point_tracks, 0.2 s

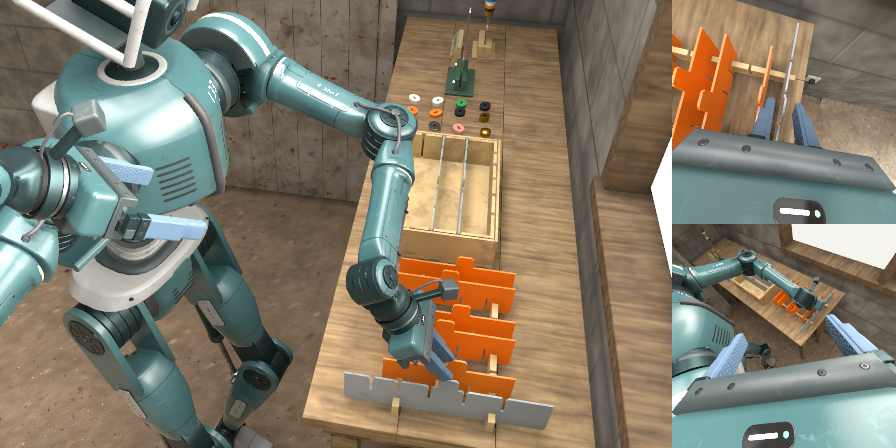R -189 -25 755, 64 9 76, 62 52 -59, 110. L 173 224 1085, 58 67 46, -19 66 -72, 26. Base. Camera 1031, 0 -74 -67
0: (62.1, 185.5, 0.664)
1: (137.9, 172.2, 0.793)
2: (194.0, 230.9, 0.717)
10: (403.5, 317.6, 1.030)
11: (442.4, 375.5, 1.069)
12: (444.7, 352.0, 1.102)
base: (0.000, 0.000, 0.000)

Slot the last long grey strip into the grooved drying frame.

0: (62.3, 185.2, 0.664)
1: (138.0, 171.9, 0.793)
2: (194.2, 230.6, 0.717)
10: (402.9, 319.9, 1.030)
11: (441.9, 377.9, 1.068)
12: (444.1, 354.4, 1.102)
